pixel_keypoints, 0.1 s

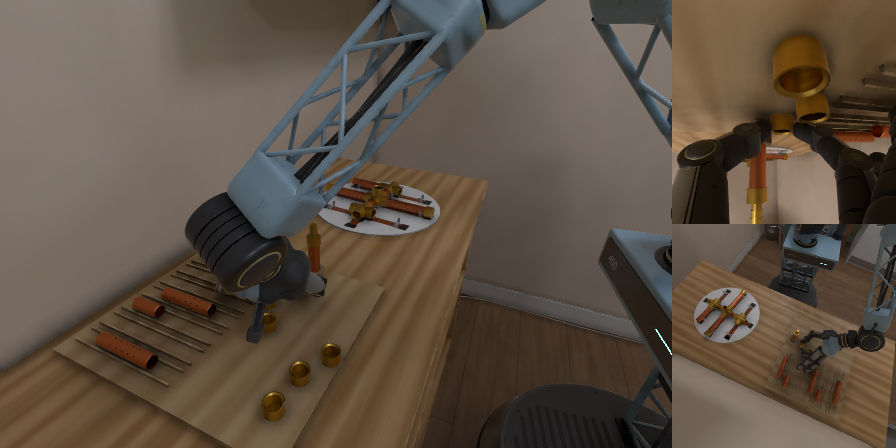R -86 106 661, 7 32 95, -98 -17 13, 22, tips 0 -26 175, 30 116 164, 0 20 178, -30 114 165. Base. Camera 437, 1 -88 -47

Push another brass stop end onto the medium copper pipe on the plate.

R434555486457579490443574487t500514495i500492505m500479491r500492505 B500500500
